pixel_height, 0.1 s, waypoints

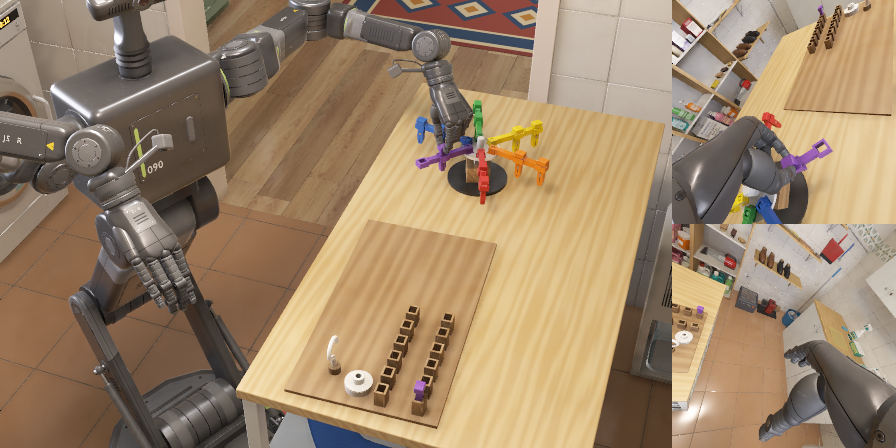R -291 973 1074, 0 100 0, 68 0 -73, 96, tips 15 -12 123, 21 106 124, 4 106 125, -13 107 122, -28 104 102. L 203 1222 1773, -3 100 2, -45 -3 89, 5, tips 15 -32 124, 16 -59 125, 7 -45 63, -10 -42 56, -22 -42 51. Base. Camera 1352, -2 63 78, 100 3 0

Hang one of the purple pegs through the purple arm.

R164279378500500500500 L443147122500500500495t501489497i502512496m500500500r499500500l501501500 B500500500
